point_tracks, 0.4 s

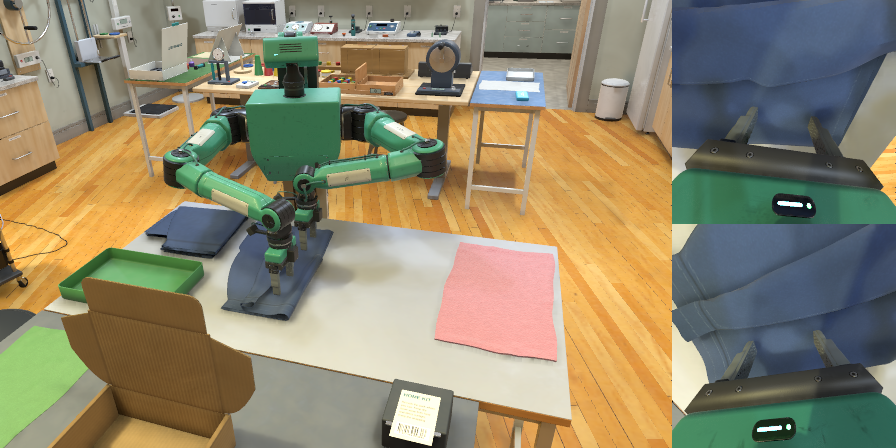R -147 160 1468, 2 88 47, 30 -46 84, 85. L -87 51 1670, 2 88 47, 30 -45 84, 75. Base. Camera 854, -3 -88 -47
0: (279.4, 243.1, 1.411)
1: (275.1, 290.5, 1.424)
2: (289.6, 270.0, 1.512)
10: (306.0, 205.1, 1.614)
11: (312.6, 231.9, 1.710)
12: (302.5, 246.2, 1.630)
base: (0.000, 0.000, 0.000)

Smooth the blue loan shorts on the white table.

0: (279.4, 243.5, 1.413)
1: (275.2, 290.8, 1.426)
2: (289.6, 270.3, 1.513)
10: (306.1, 205.7, 1.615)
11: (312.7, 232.4, 1.711)
12: (302.6, 246.7, 1.631)
